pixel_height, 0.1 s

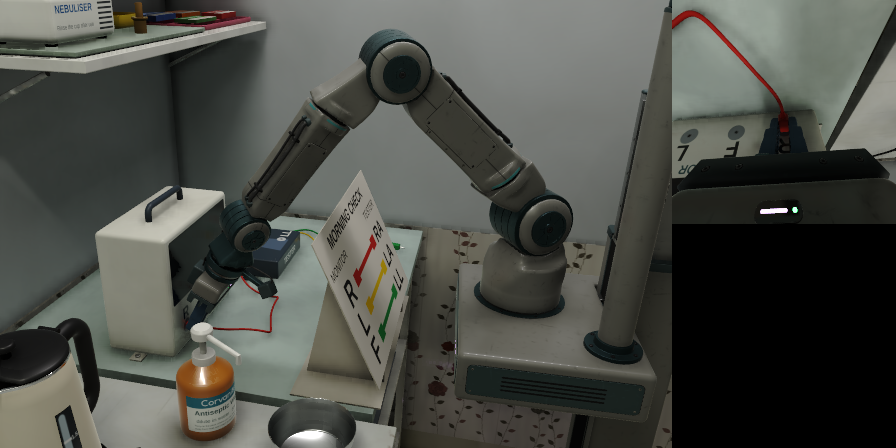R -243 596 980, -45 89 10, -22 0 -97, 13. Base. Camera 645, 1 38 93, 100 -2 0

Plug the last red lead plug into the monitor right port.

R196321049501500499525 B500500500
